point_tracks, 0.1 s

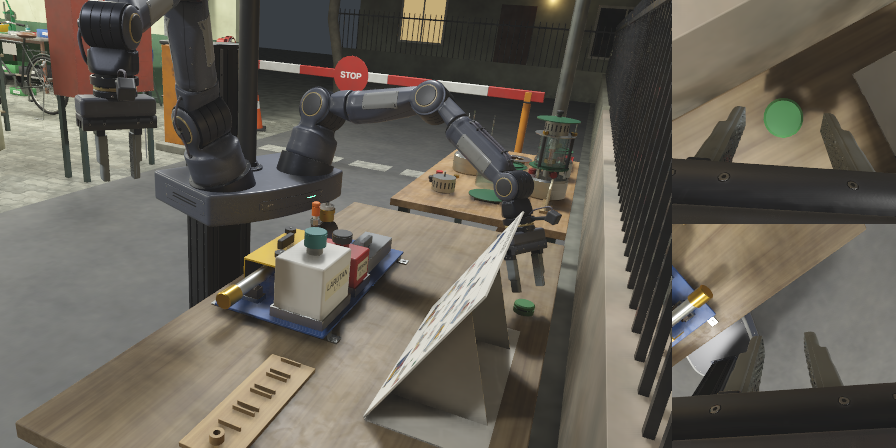R -350 -85 890, -8 93 35, -81 14 -57, 36. L 433 135 1236, 15 99 0, -84 13 -52, 69. Base. Camera 592, 7 -94 -35
0: (114.8, 95.7, 0.848)
1: (137.0, 169.3, 0.906)
2: (101.2, 172.4, 0.874)
10: (519.4, 230.2, 1.236)
11: (513.8, 286.6, 1.212)
12: (540.0, 279.4, 1.259)
base: (0.000, 0.000, 0.000)

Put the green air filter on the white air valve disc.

0: (115.0, 95.7, 0.848)
1: (137.2, 169.2, 0.906)
2: (101.4, 172.3, 0.874)
10: (519.2, 231.2, 1.234)
11: (514.5, 287.7, 1.211)
12: (540.3, 280.0, 1.258)
